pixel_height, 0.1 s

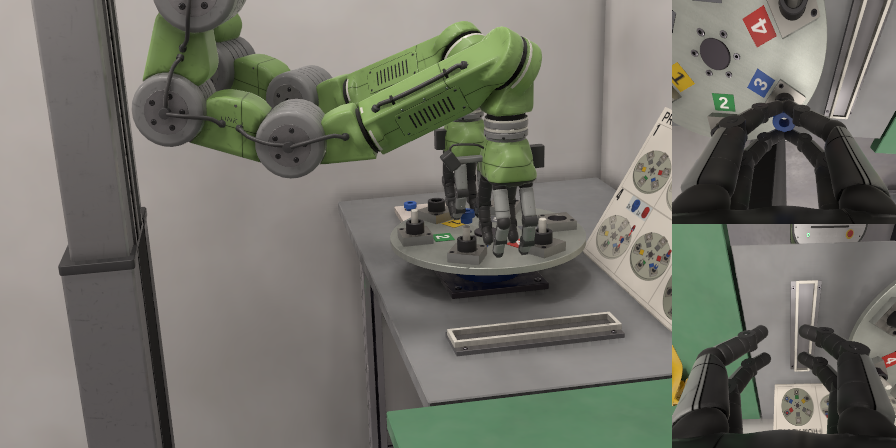R 214 463 1283, 0 100 0, -13 0 99, 34, tips 19 -25 146, 18 25 146, -18 24 147, -18 -25 147. L 183 477 1483, 0 100 0, 18 0 -98, 0, tips 19 5 147, 18 -8 147, -18 -5 147, -18 7 147. Base. Camera 645, -2 31 95, 100 6 0

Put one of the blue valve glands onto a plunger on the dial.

R505239182500500500500t500500500i500501500m500501500r500500500 L466211162t499493497i500510496m500510496r500491496 B500500500
